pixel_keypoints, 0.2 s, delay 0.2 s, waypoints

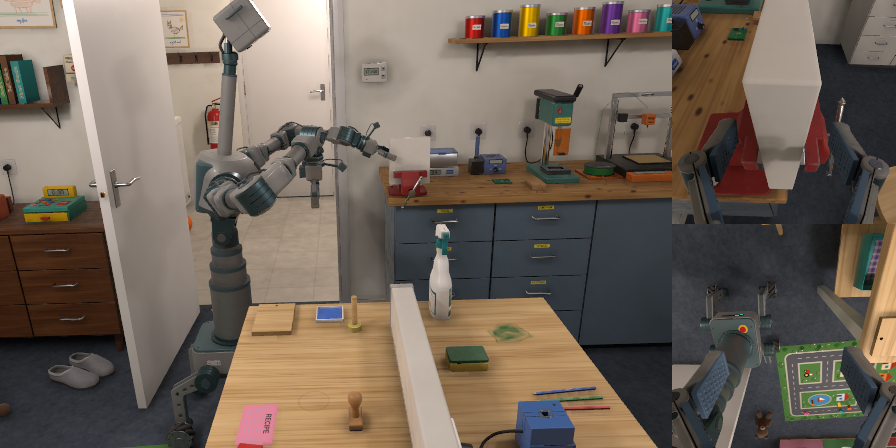R -66 -68 1800, 4 94 33, 2 33 -94, 96. L 245 -293 2358, 92 36 14, 1 35 -93, 80. Base. Camera 796, -3 -94 -34

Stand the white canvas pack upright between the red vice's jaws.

R477414500479460500479476500 L516373496543392496542385496 B500500500
